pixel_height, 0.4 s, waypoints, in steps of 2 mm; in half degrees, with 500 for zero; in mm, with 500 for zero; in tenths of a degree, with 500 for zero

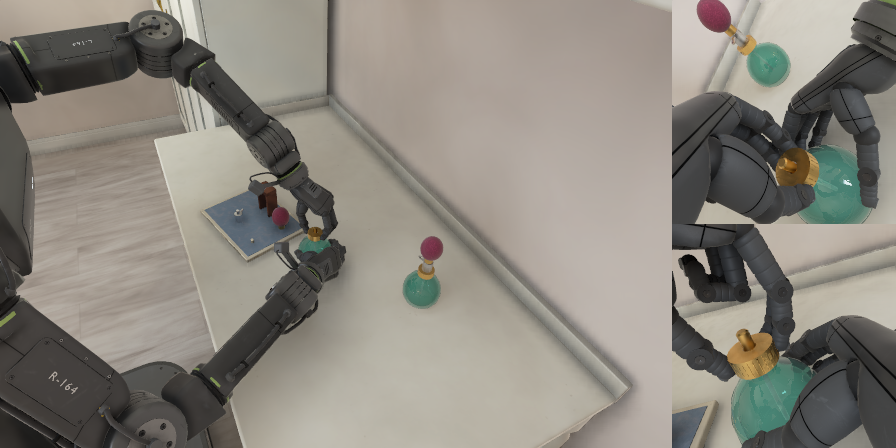R -28 643 637, -31 47 83, 93 -3 36, 65, tips 13 1 104, 17 76 106, 4 80 106, -10 76 103, -23 77 91. L -28 598 643, 0 100 0, -93 0 37, 22, tips 15 -22 104, 19 -59 105, 4 -54 105, -9 -35 47, -18 -35 43. Base. Camera 1446, 2 67 74, 100 -2 0

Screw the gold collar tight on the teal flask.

R314248401500499501485t500544490i498474498m500488499r502493500l500500500 L314230424500500500504t503502500i500497500m499497500r500501500l500500500 B500500500
